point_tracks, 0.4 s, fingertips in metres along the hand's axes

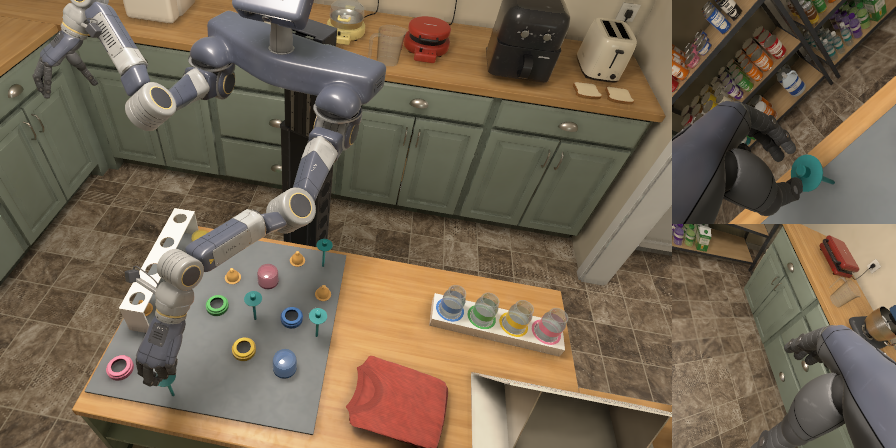R -692 -356 1237, -6 68 73, -82 38 -43, 96, tips 15 -12 123, 21 106 124, 4 106 125, -13 107 122, -28 104 102. L -369 301 1005, -7 68 73, 34 -67 66, 25, tips 14 -27 124, 23 -67 126, 6 -67 125, -10 -40 66, -22 -39 59. Base. Camera 1113, 7 -68 -73
0: (52.0, 41.9, 1.150)
1: (92.2, 80.5, 1.262)
2: (44.9, 92.0, 1.213)
3 thumb: (0.015, -0.012, 0.123)
4 index: (0.021, 0.106, 0.124)
5 middle: (0.004, 0.106, 0.125)
6 ring: (-0.013, 0.107, 0.122)
7 little: (-0.028, 0.104, 0.102)
10: (147.7, 336.8, 0.917)
11: (166.4, 356.4, 1.020)
12: (154.0, 374.9, 0.990)
13 thumb: (0.014, -0.027, 0.124)
14 index: (0.023, -0.067, 0.126)
15 middle: (0.006, -0.067, 0.125)
16 ring: (-0.010, -0.040, 0.066)
17 little: (-0.022, -0.039, 0.059)
base: (0.000, 0.000, 0.000)

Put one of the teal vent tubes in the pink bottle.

10: (150.9, 344.6, 0.939)
11: (167.2, 365.6, 1.037)
12: (158.7, 378.6, 1.016)
13 thumb: (0.015, -0.033, 0.124)
14 index: (0.024, -0.059, 0.126)
15 middle: (0.006, -0.060, 0.125)
17 little: (-0.021, -0.039, 0.059)
base: (0.000, 0.000, 0.001)
